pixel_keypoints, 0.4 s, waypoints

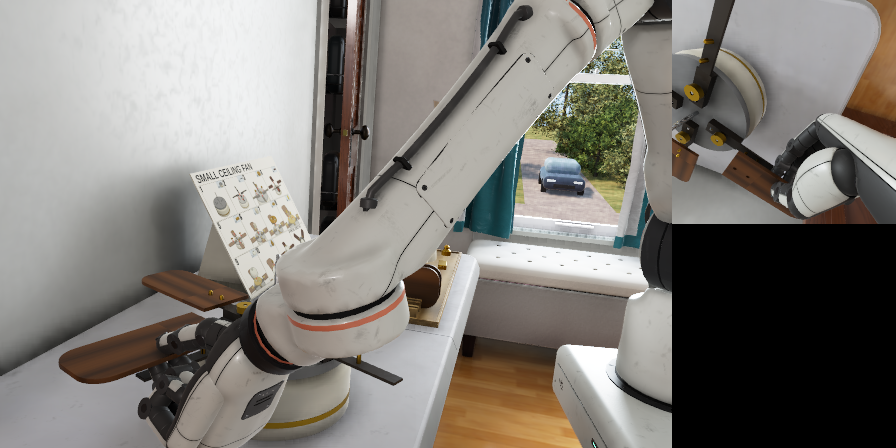R -176 142 637, -75 -13 64, -1 98 19, 0, tips 21 55 176, 33 76 178, 9 77 177, -14 61 79, -31 60 72. Base. Camera 432, 5 -97 -23

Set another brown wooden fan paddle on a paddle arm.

R406787508335717507335738506t501517494i498492497m499493496r500500500l501500500 B500499500
